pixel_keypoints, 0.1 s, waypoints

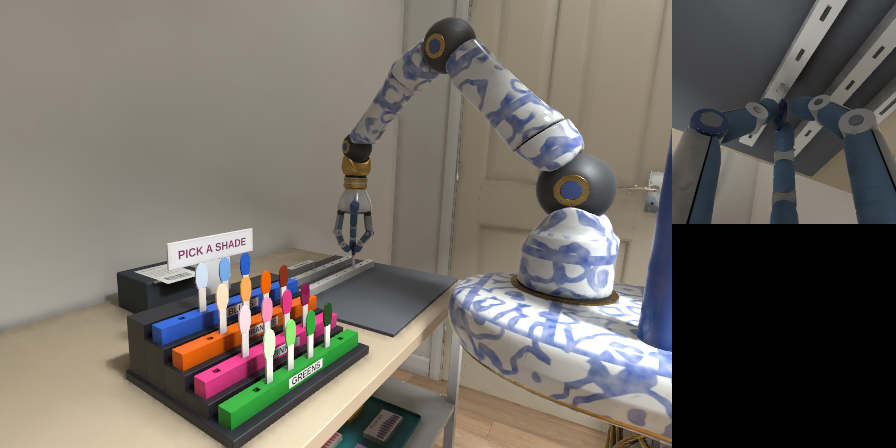R 43 57 1044, -4 98 18, -84 -13 53, 13, tips 0 -14 147, 13 8 147, -13 8 147. Base. Camera 325, 3 -98 -18

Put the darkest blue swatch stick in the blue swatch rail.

R518463500519532503512530497t500506500i493496499m507496499 B501500500
